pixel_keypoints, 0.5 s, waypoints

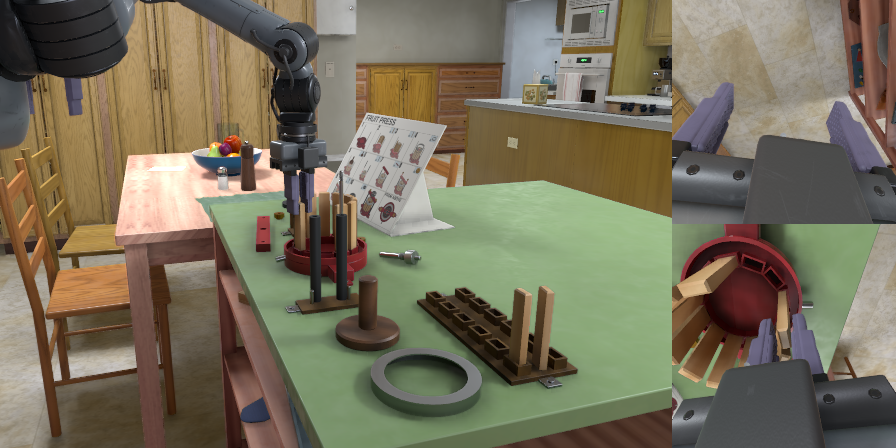R -68 -33 1089, 0 97 26, -83 15 -53, 18. L -545 -221 1113, 0 96 27, 98 5 -19, 94. Base. Camera 380, 0 -96 -27

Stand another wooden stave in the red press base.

R471329447481430449462433449 L208229500 B500500500
